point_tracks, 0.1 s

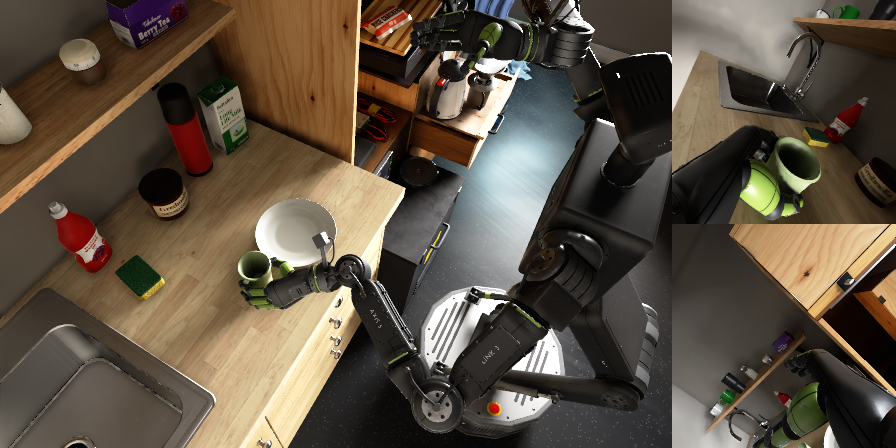R 174 -290 772, -82 50 -29, -58 -70 42, 96, tips 15 -12 123, 21 106 124, 4 106 125, -13 107 122, -28 104 102. L -174 109 1035, -71 -23 66, 62 -65 44, 59, tips 16 -10 124, 21 -84 125, 4 -84 125, -12 -82 122, -28 -81 109. Camera 990, 0 -56 -83
0: (493.5, 18.8, 0.807)
1: (465.4, 66.4, 0.748)
2: (417.8, 27.7, 0.796)
3: (0.015, -0.012, 0.123)
4: (0.021, 0.106, 0.124)
5: (0.004, 0.106, 0.125)
6: (-0.013, 0.107, 0.122)
7: (-0.028, 0.104, 0.102)
10: (291.4, 290.6, 0.955)
11: (268.1, 260.5, 1.052)
12: (243.2, 285.4, 1.017)
13: (0.016, -0.010, 0.124)
14: (0.021, -0.084, 0.125)
15: (0.004, -0.084, 0.125)
16: (-0.012, -0.082, 0.122)
17: (-0.028, -0.081, 0.109)

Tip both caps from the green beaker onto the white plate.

0: (493.4, 18.9, 0.807)
1: (465.3, 66.4, 0.748)
2: (417.8, 27.7, 0.796)
10: (291.3, 290.3, 0.955)
11: (265.7, 262.5, 1.048)
12: (245.6, 282.7, 1.020)
13: (0.016, -0.024, 0.123)
14: (0.021, -0.077, 0.125)
15: (0.004, -0.078, 0.125)
16: (-0.012, -0.081, 0.122)
